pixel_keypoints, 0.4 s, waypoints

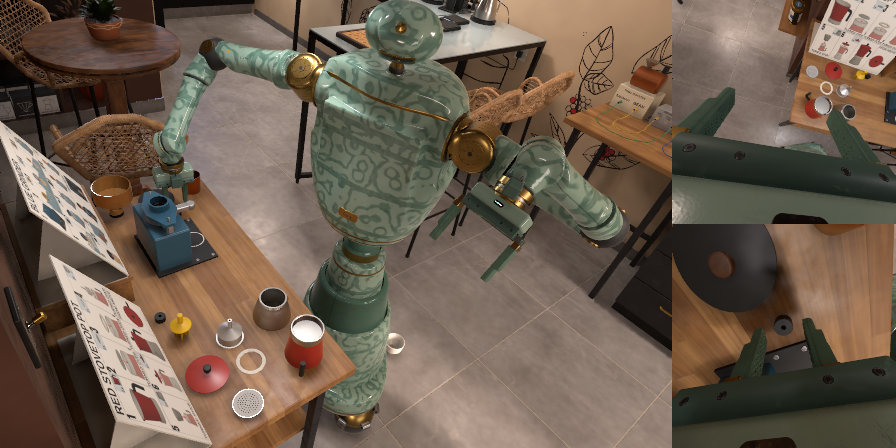R -505 -76 1480, -13 76 64, 87 -22 44, 44. L 224 53 838, -63 77 13, -63 -59 51, 110. Base. Camera 1005, 14 -76 -63

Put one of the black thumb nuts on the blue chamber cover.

R338433511331482510351475510 L668465500 B500500500
